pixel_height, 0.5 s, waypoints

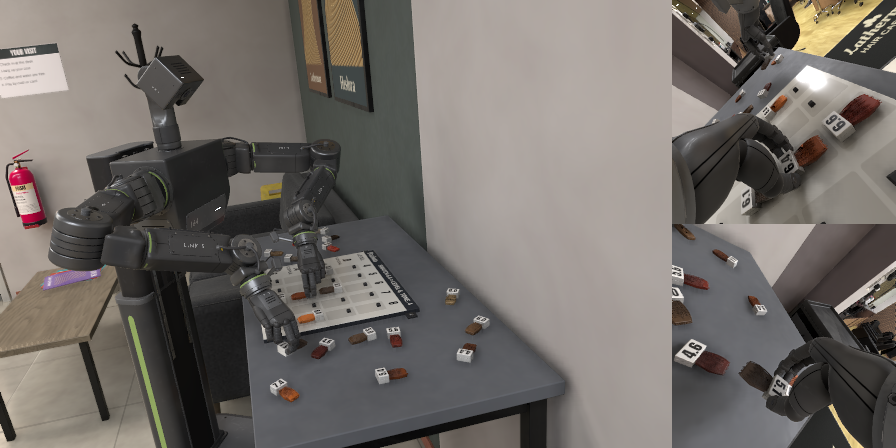R -164 551 937, 0 100 0, 65 0 -76, 22, tips 13 20 104, 20 55 105, 6 55 105, -8 35 47, -18 35 43. L -136 586 1253, 0 100 0, -19 0 98, 25, tips 11 -19 105, 20 -56 105, 4 -57 105, -8 -36 47, -19 -35 42. Base. Camera 602, -4 31 95, 99 11 0

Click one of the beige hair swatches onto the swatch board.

R296323051501440500485t502523492i498488496m499489495r499501499l500500500 L308280036500502500518t501511500i500487500m500487500r500501503l500501503 B500500500
